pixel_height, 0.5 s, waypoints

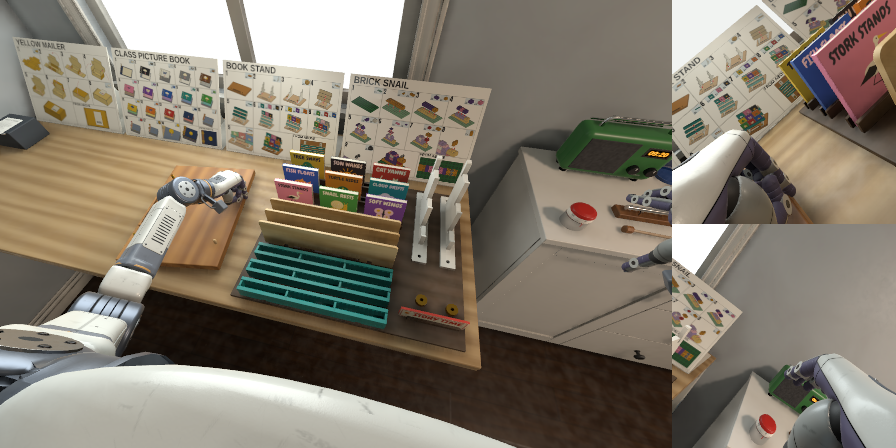R 501 374 266, 13 85 51, 20 -53 82, 96, tips 15 -12 123, 21 106 124, 4 106 125, -13 107 122, -28 104 102. L -292 635 592, 16 95 27, -44 32 -84, 0, tips 21 -44 80, 17 -49 125, 6 -44 74, -10 -40 66, -22 -39 59. Base. Head 14 53. Camera 661, 0 80 61, 100 0 0

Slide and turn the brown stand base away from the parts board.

R633231288500500500500t500500500i500500500m500500500r500500500l500500500 L220191026501486501500t500500500i500501500m501500501r500500500l500500500
